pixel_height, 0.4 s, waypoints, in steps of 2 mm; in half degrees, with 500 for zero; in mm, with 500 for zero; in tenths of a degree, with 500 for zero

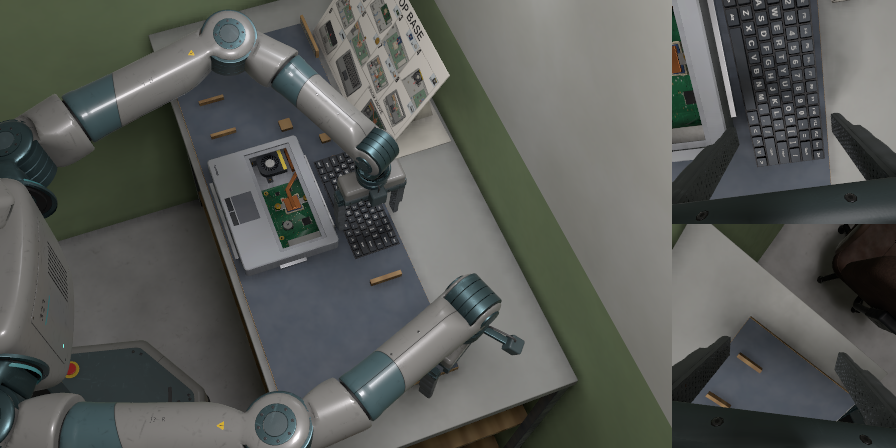R 217 1441 506, 0 100 0, -63 0 -77, 128. L 84 1601 890, -2 100 4, 93 0 36, 113. Base. Camera 2510, 1 88 48, 100 -1 0

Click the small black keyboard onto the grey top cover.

R449360534 L365221435500500499500 B500500500
